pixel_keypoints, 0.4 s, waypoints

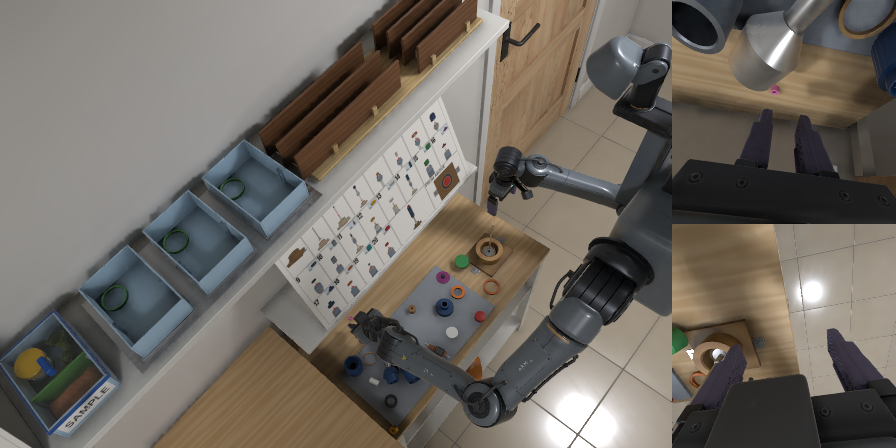R 529 -75 1797, 16 51 85, 67 -69 28, 94. L 64 300 1702, -32 7 94, -67 68 -28, 28. Base. Camera 1694, -16 -51 -85

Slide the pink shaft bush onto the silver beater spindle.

R667432500 L526641554507646550519627551 B500500500
